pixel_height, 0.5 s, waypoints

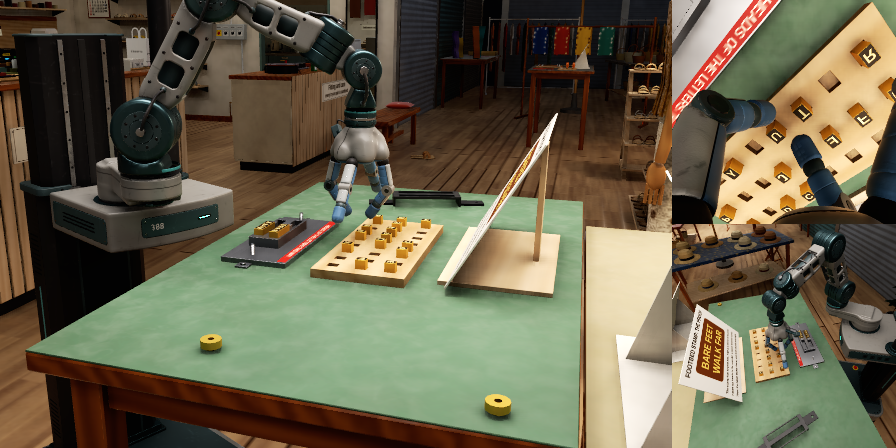R 44 331 1307, -1 100 1, 94 1 -33, 27, tips 0 -23 157, 124 0 138, 0 23 158, -124 0 138. Base. Camera 400, 0 27 96, 100 0 0

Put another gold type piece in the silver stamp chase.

R391215055499500499501t500500500i499500500m500500500r500500500 B500500500
